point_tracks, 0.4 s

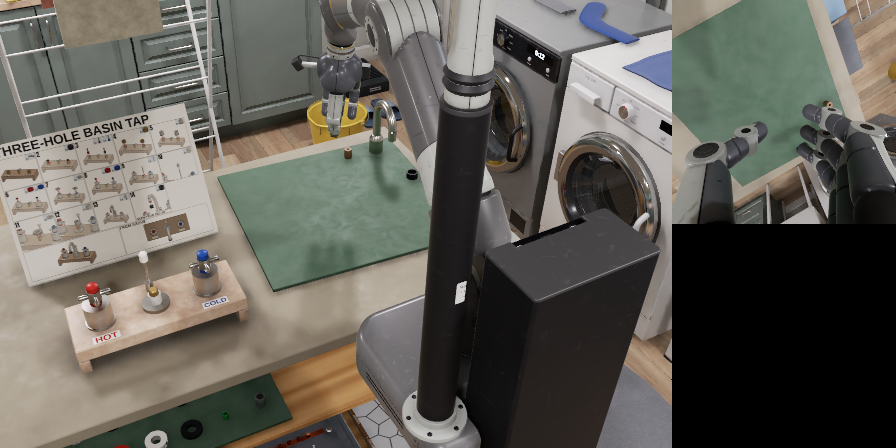R 2 -239 1670, -4 69 73, 14 -72 68, 44, tips 0 -34 176, 30 32 178, 0 32 178, -30 32 178. Base. Camera 1054, -2 -79 -61
0: (338.5, 73.2, 1.583)
1: (334.0, 126.2, 1.648)
2: (338.0, 108.8, 1.692)
3: (0.000, -0.034, 0.176)
4: (0.030, 0.032, 0.178)
5: (0.000, 0.032, 0.178)
6: (-0.030, 0.032, 0.178)
base: (0.000, 0.000, 0.000)

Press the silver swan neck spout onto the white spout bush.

0: (363.1, 58.9, 1.628)
1: (351.4, 108.7, 1.699)
2: (366.3, 94.6, 1.736)
3: (0.000, -0.035, 0.176)
4: (0.030, 0.033, 0.178)
5: (0.000, 0.033, 0.178)
6: (-0.030, 0.033, 0.178)
